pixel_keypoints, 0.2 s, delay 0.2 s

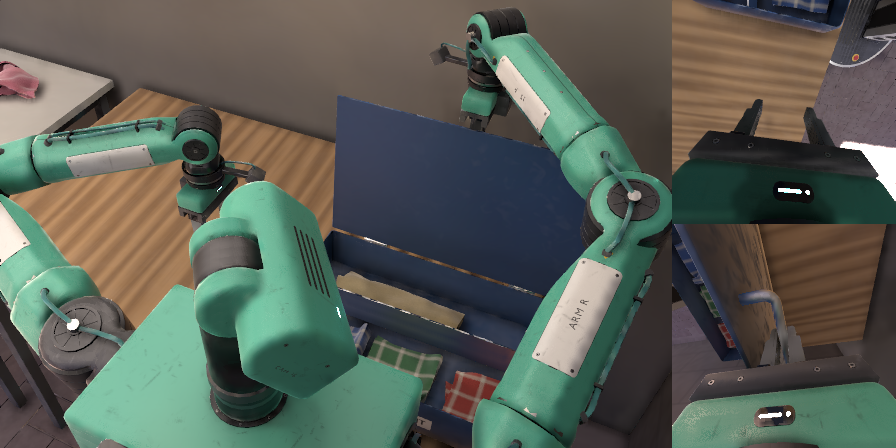R 244 -140 1141, -2 75 66, 42 -59 68, 12. L -215 11 1154, 0 72 69, -42 63 -65, 62. Base. Camera 1041, 1 -72 -69

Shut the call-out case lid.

R645297484632392489635383482 L370430500
